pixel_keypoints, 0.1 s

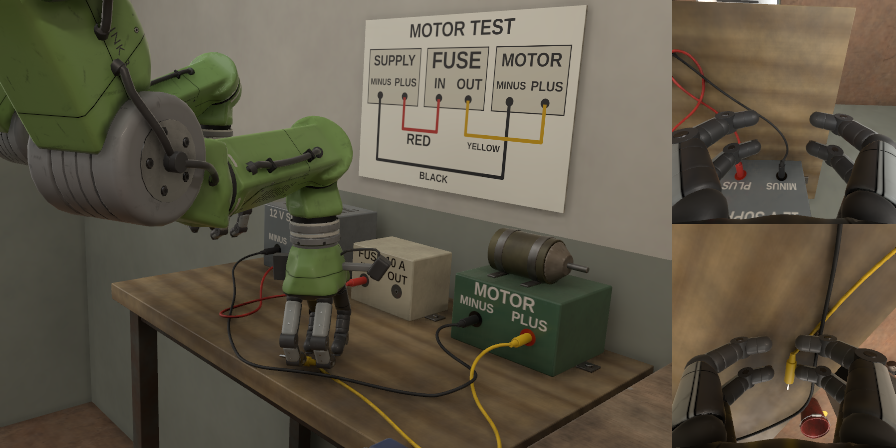R -20 169 806, 3 98 19, -26 19 -95, 22, tips 18 -19 130, 18 19 130, -18 19 131, -18 -19 130. L -206 18 1103, -4 98 21, -66 -18 73, 50, tips 18 33 132, 18 -33 132, -18 -33 132, -18 33 132. Base. Camera 336, 4 -98 -21

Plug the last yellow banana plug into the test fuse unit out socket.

R479567504488696506478717501t500500500i500500500m500500500r500500500 Lt501500500i500499499m500500501r500500500 B500500500
